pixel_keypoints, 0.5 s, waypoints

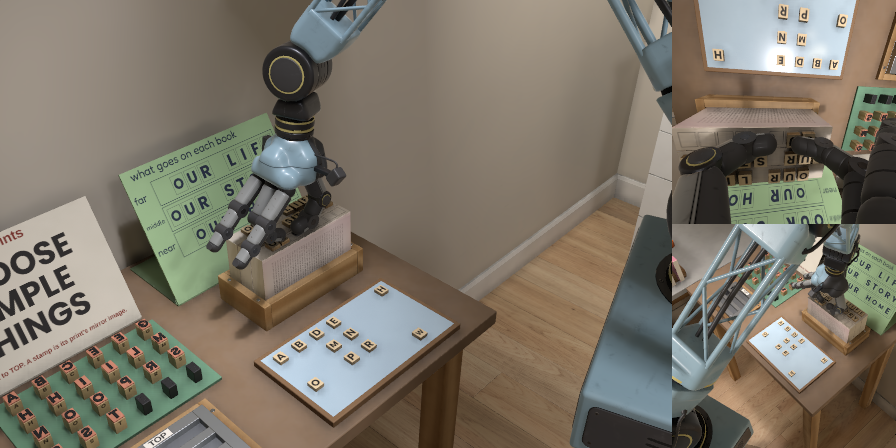R -78 18 1218, -8 88 47, -70 28 -66, 17, tips 0 -21 158, 30 123 159, 0 19 159, -30 125 157. Camera 1608, -2 -83 -56

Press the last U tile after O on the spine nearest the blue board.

R455408497459505496444514498t500500500i500502498m500500503r500500500
